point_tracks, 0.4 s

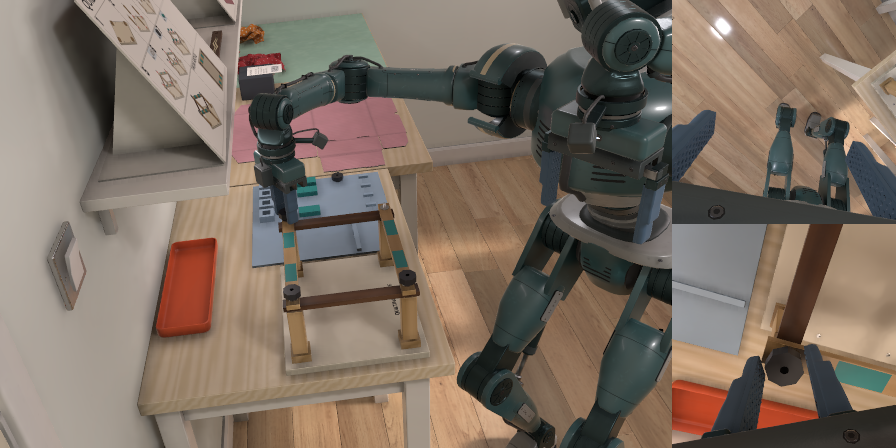R -96 -22 1292, 8 83 54, 57 41 -71, 35. L 302 -14 787, 8 83 55, -65 -37 66, 110. Base. Camera 840, -8 -83 -55
0: (277.0, 155.8, 1.227)
1: (277.8, 205.8, 1.311)
2: (292.6, 217.1, 1.272)
10: (607.0, 116.4, 0.722)
11: (545.1, 191.8, 0.831)
12: (645.6, 231.9, 0.744)
base: (0.000, 0.000, 0.000)

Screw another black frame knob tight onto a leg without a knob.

0: (277.0, 155.7, 1.226)
1: (282.1, 209.0, 1.300)
2: (288.0, 213.5, 1.284)
10: (607.0, 116.4, 0.722)
11: (545.1, 191.8, 0.830)
12: (645.6, 232.0, 0.744)
